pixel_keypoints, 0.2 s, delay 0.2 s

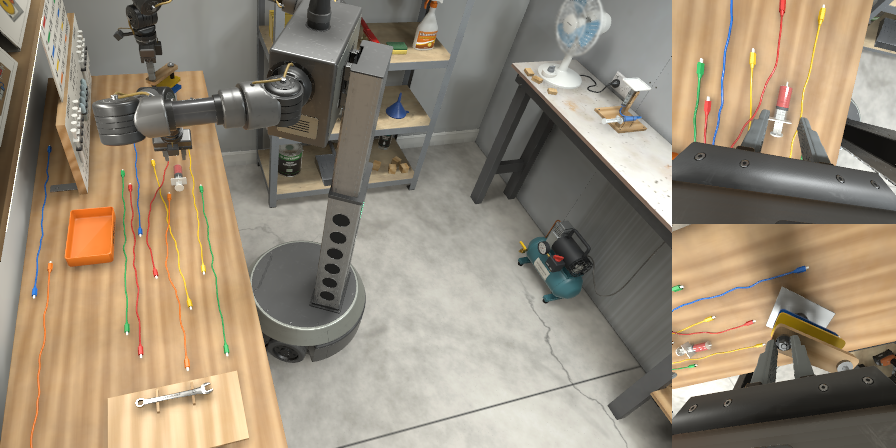R -633 -516 1733, -12 67 73, -25 -73 63, 20. L -514 -217 1612, -20 39 90, 96 -10 25, 40. Base. Camera 2050, 12 -68 -73

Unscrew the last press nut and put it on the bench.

R311227500314280499317271500 L336367500 B500500500
